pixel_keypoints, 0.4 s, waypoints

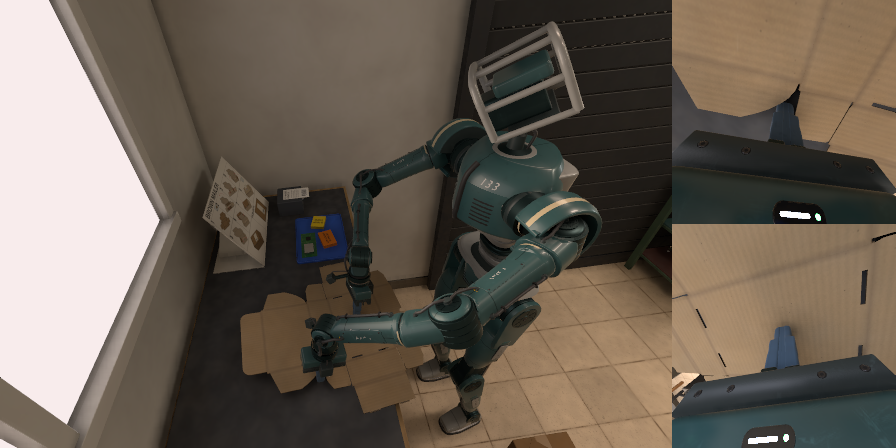R 66 284 1096, -2 90 43, -25 -42 87, 0. L -42 417 940, -10 79 60, 96 -7 25, 0. Base. Camera 944, -6 -77 -64

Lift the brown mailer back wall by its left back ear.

R521592513520640513519634512 L486683513486719512479721512 B500500500
